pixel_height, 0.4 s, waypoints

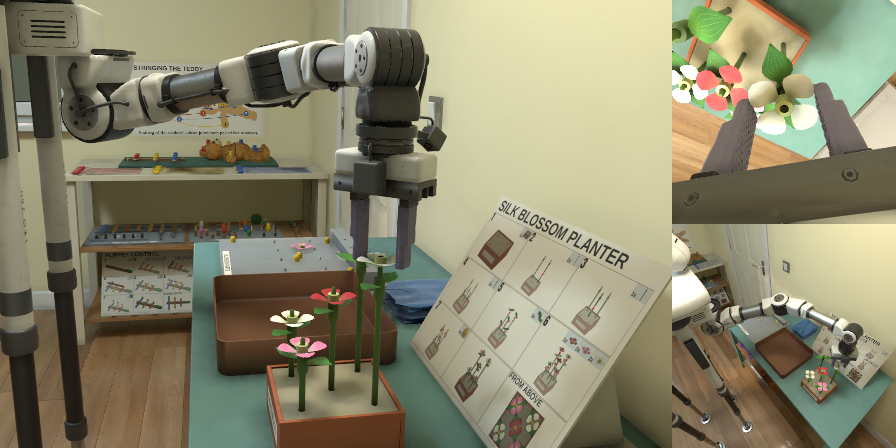R 59 211 739, 0 100 -1, 83 0 -55, 47. Base. Camera 466, 1 23 97, 100 -2 0

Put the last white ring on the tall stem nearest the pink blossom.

R380264241500500500514 B500500500
